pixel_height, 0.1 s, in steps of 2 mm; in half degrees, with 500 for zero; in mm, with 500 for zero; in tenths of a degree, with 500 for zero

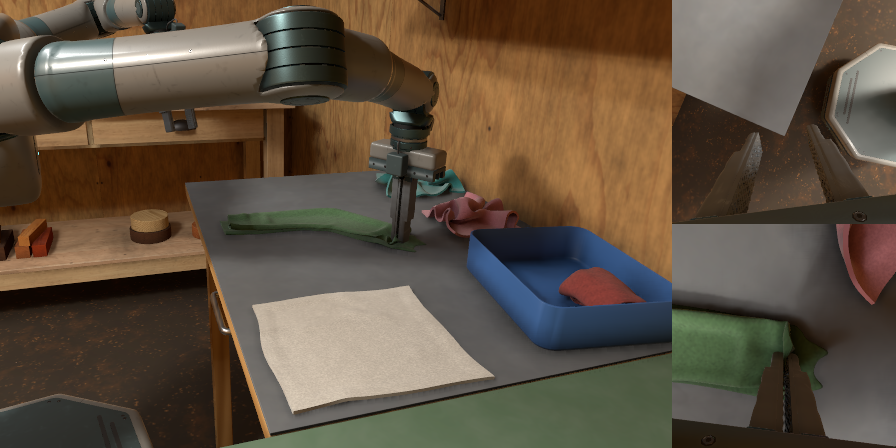R 130 387 981, -1 100 1, 80 2 -60, 3. L -345 263 1309, 20 97 -16, -64 0 -77, 50. Base. Camera 1203, 1 35 94, 100 -3 0

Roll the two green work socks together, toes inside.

R400233408498500499515 L180124470 B500500500
